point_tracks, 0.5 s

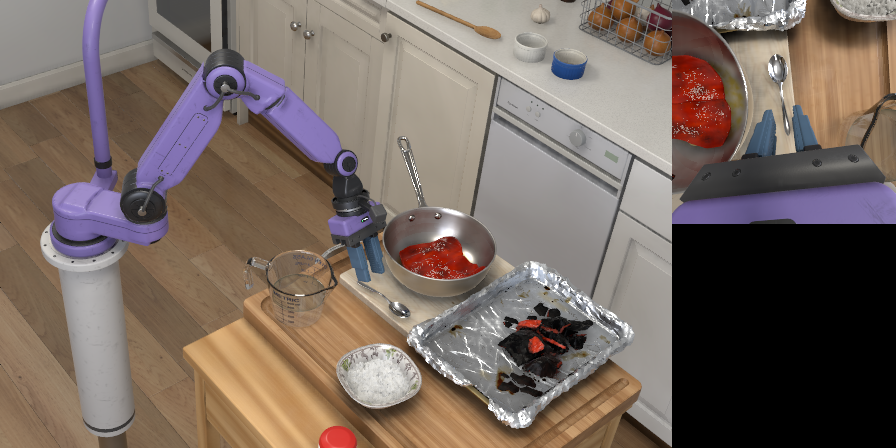R 64 87 1839, 26 91 33, -72 40 -56, 26. Camera 1324, 6 -78 -63
0: (353.0, 210.8, 1.800)
1: (377.7, 264.4, 1.852)
2: (360.4, 275.1, 1.826)

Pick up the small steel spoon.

0: (353.9, 226.5, 1.821)
1: (378.2, 279.2, 1.873)
2: (361.0, 289.9, 1.847)
